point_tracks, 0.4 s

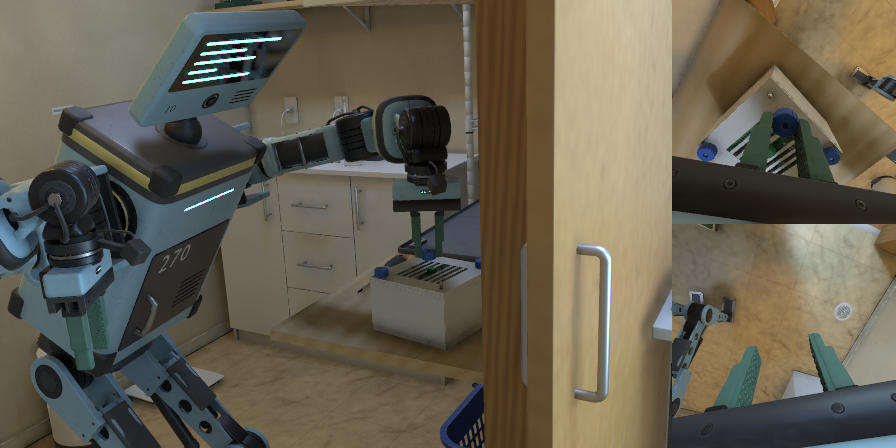R -313 162 924, 7 96 26, 0 26 -97, 50. L 158 43 1225, 7 96 27, -99 3 15, 24. Base. Camera 542, -7 -96 -26
0: (76.5, 259.9, 0.893)
1: (100.6, 337.2, 0.958)
2: (82.4, 360.6, 0.890)
10: (425.2, 179.7, 1.193)
11: (414.6, 248.6, 1.228)
12: (440.5, 248.1, 1.221)
base: (0.000, 0.000, 0.000)

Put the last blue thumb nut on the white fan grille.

0: (76.3, 259.8, 0.893)
1: (100.5, 337.1, 0.958)
2: (82.4, 360.4, 0.890)
10: (435.9, 180.7, 1.185)
11: (432.5, 250.1, 1.217)
12: (444.6, 249.4, 1.216)
